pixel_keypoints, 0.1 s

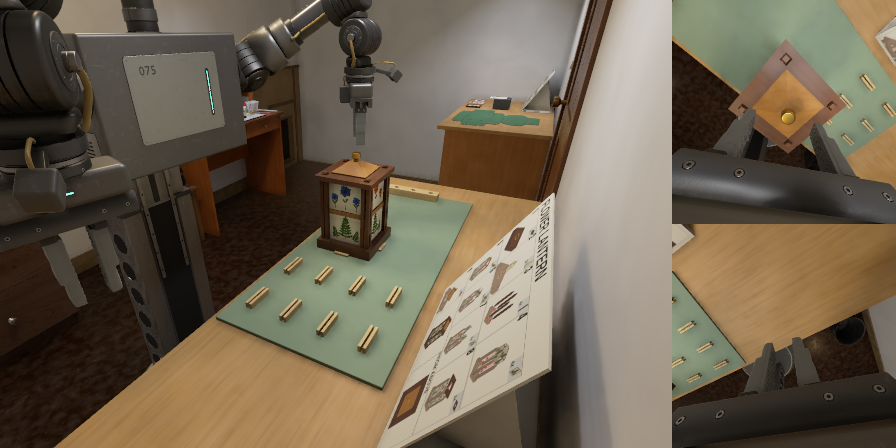R -248 62 376, 1 89 46, -69 34 -64, 22. L 54 -210 873, 1 89 46, 3 46 -89, 68. Base. Camera 1312, -1 -89 -46

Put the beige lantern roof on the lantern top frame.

R217421502282574502237601502 L534266528534351524529340529 B500500500
